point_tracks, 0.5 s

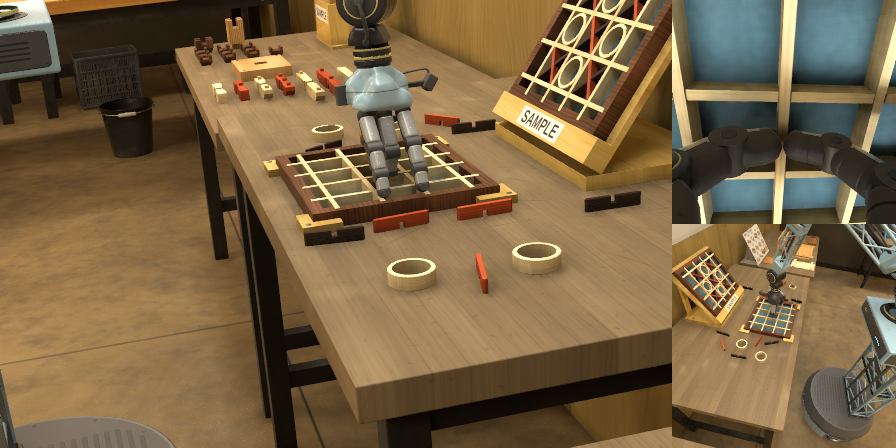R 78 -80 1637, 11 96 25, 21 22 -95, 1, tips 0 -14 158, 30 109 169, 0 10 161, -30 108 169. Camera 508, -9 -94 -34
0: (376.0, 99.4, 1.607)
1: (381.9, 172.3, 1.647)
2: (385.2, 174.6, 1.628)
3: (0.000, -0.014, 0.158)
4: (0.030, 0.109, 0.169)
5: (0.000, 0.010, 0.161)
6: (-0.030, 0.108, 0.169)

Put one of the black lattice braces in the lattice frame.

0: (374.9, 95.1, 1.601)
1: (380.1, 167.9, 1.646)
2: (384.7, 171.1, 1.618)
3: (0.000, -0.019, 0.158)
4: (0.030, 0.113, 0.165)
5: (0.000, 0.016, 0.161)
6: (-0.030, 0.113, 0.166)
